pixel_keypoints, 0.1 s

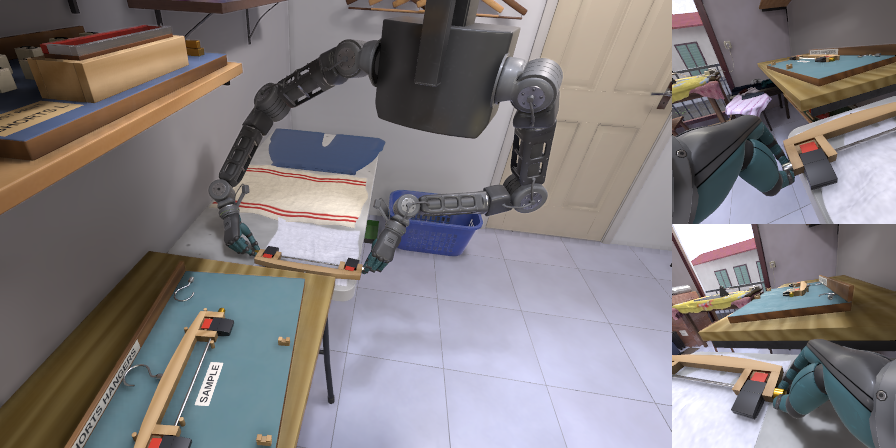R -256 87 1183, 63 70 33, -19 55 -81, 2, tips 15 34 125, 16 58 125, 7 45 63, -10 43 56. L 91 134 1137, -45 72 52, 19 -49 85, 1, tips 16 -36 123, 16 -60 125, 6 -44 69, -10 -40 60. Base. Camera 1500, 4 -83 -56

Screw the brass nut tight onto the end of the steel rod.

R392499500419537497418540503t506540479i509464477m500500500r500500500 L549518520529563498528565504t504464481i508536479m500500498r500499498 B500500500
